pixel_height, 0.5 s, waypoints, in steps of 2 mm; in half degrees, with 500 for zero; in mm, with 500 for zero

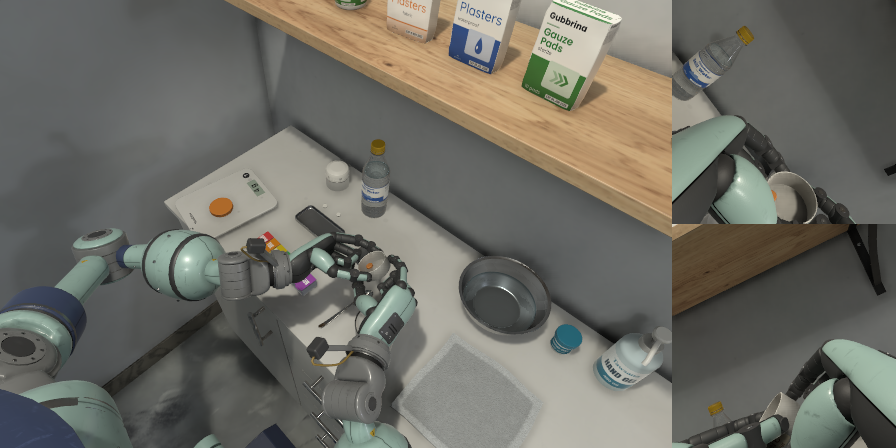R 53 616 396, -18 34 92, 85 -41 32, 30, tips 15 17 124, 13 79 125, 6 46 63, -10 44 56. L 42 612 404, 94 6 -35, -33 -22 -92, 26, tips 15 -20 124, 20 -79 126, 6 -44 65, -10 -41 57. Camera 1647, -2 78 63, 100 2 0

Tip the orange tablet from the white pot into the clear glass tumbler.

R375270515500501501509t500492500i501507500m500499503r500499502 L367263518500500500485t506461485i500541486m500500498r500500500
